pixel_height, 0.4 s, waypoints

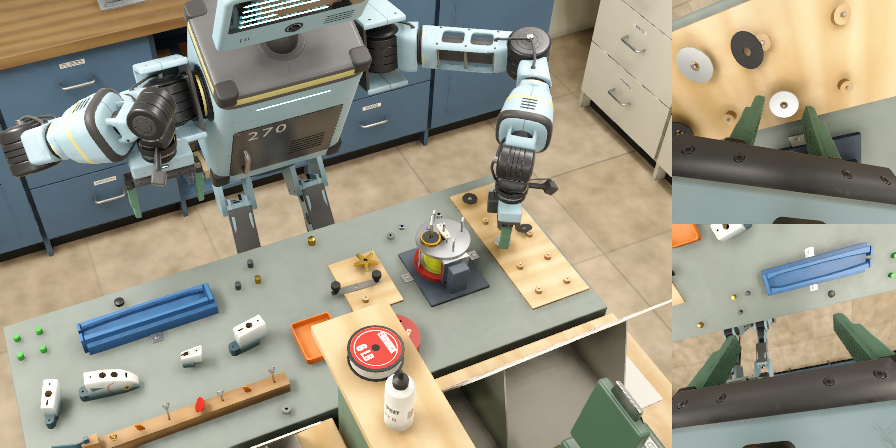R -338 1135 1191, -1 100 -1, -93 -1 -38, 110. L 343 1391 1339, 0 100 0, -12 0 -99, 46. Base. Camera 1424, -1 71 70, 100 2 0

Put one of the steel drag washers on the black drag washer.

R168200288 L502237022501500500500 B500500500
